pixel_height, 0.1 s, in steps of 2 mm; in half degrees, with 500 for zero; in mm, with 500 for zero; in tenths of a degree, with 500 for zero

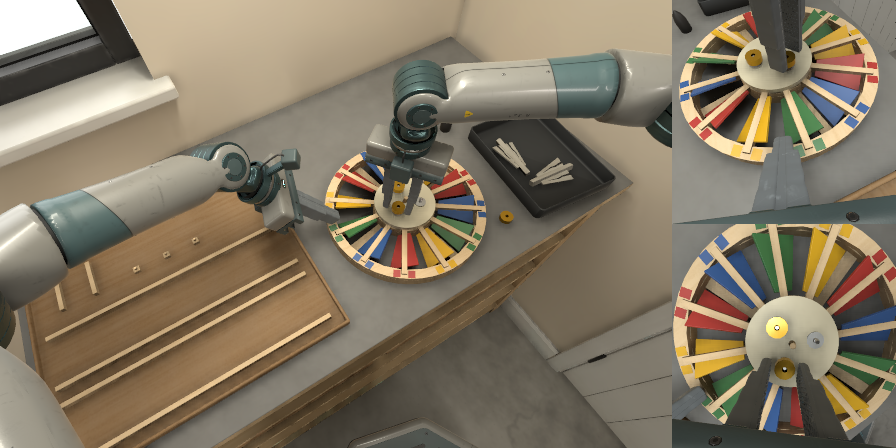R 100 621 410, 0 100 0, 92 0 -40, 32. L -29 646 399, 60 79 15, 24 0 -97, 0. Base. Camera 1549, -3 86 51, 100 3 0

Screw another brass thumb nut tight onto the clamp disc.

R398202464500431500500 L330216450499500501500 B500500500
